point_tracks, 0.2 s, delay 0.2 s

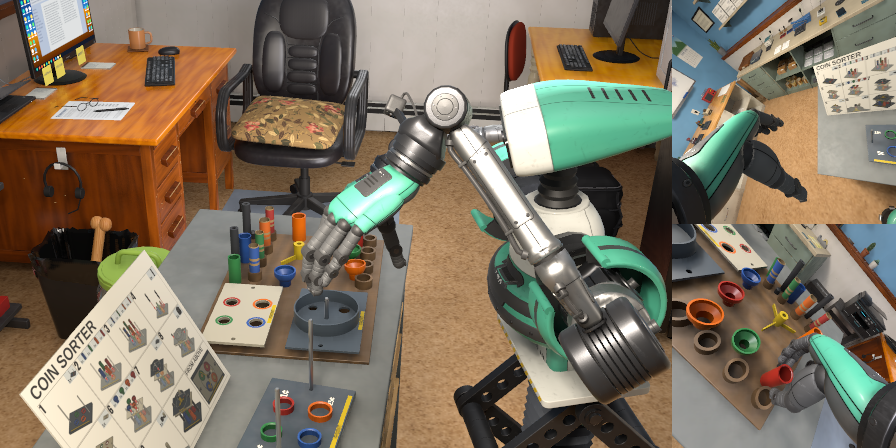R 55 3 2012, 0 89 45, -99 6 -13, 41, tips 15 19 124, 24 75 125, 6 75 125, -10 40 66, -21 39 59. L 24 54 993, -1 89 46, 93 -16 33, 96, tips 15 12 123, 21 -106 124, 4 -106 125, -13 -107 122, -28 -104 102. Base. Camera 977, 1 -89 -45
0: (357.7, 179.9, 1.958)
1: (369.2, 223.5, 2.015)
2: (344.9, 225.1, 2.008)
3: (0.015, 0.019, 0.124)
4: (0.024, 0.075, 0.125)
5: (0.006, 0.075, 0.125)
6: (-0.010, 0.040, 0.066)
7: (-0.021, 0.039, 0.059)
10: (356.6, 177.0, 0.939)
11: (397.2, 258.6, 1.013)
12: (309.8, 275.4, 0.974)
13: (0.015, 0.012, 0.123)
14: (0.021, -0.106, 0.124)
15: (0.004, -0.106, 0.125)
16: (-0.013, -0.107, 0.122)
17: (-0.028, -0.104, 0.102)
base: (0.000, 0.000, 0.000)

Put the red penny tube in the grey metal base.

0: (357.8, 179.9, 1.957)
1: (367.3, 223.6, 2.015)
2: (347.0, 224.9, 2.008)
3: (0.015, 0.024, 0.124)
4: (0.024, 0.068, 0.125)
5: (0.006, 0.070, 0.125)
7: (-0.021, 0.039, 0.060)
10: (356.5, 177.1, 0.939)
11: (397.1, 258.7, 1.013)
12: (309.7, 275.5, 0.974)
